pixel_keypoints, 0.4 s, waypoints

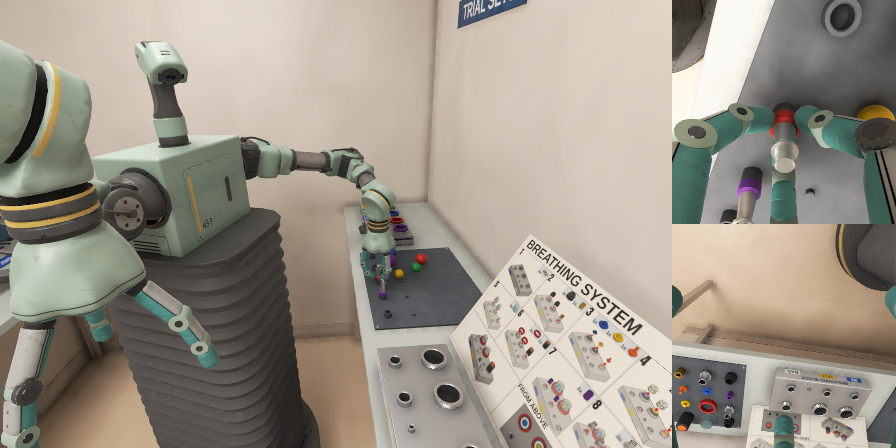R -207 140 330, 5 92 39, 31 -39 87, 142, tips 0 -82 147, 71 41 147, -71 41 147. L 128 152 1044, 5 92 39, 55 -35 76, 18, tips 0 18 147, 14 -8 146, -14 -8 147. Base. Camera 583, -5 -92 -39

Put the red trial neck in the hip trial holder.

R240553500 L541508498543560492539565503t500489495i488507494m514509492 B500500500
